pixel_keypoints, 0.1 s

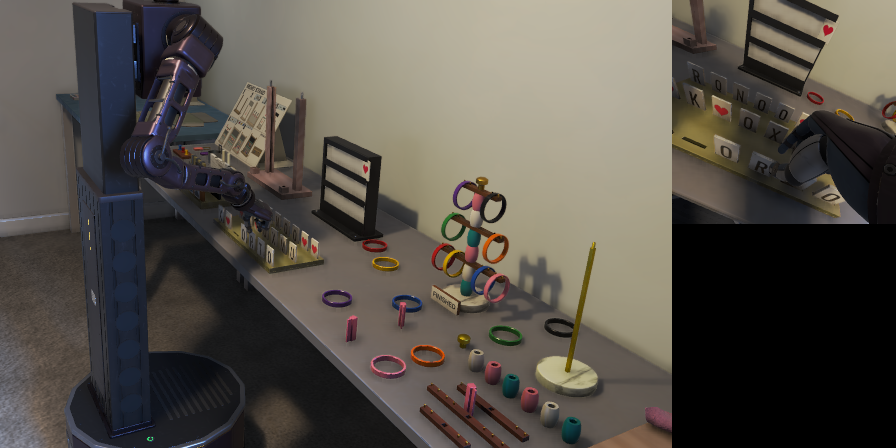R -218 13 1867, -20 76 61, 90 -10 42, 7, tips 13 25 104, 13 53 105, 5 36 62, -8 34 55, -18 33 50. Base. Camera 738, 6 -94 -35

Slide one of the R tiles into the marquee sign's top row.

R425463503415515504422514502t500500500i500500500r500500500l500500500
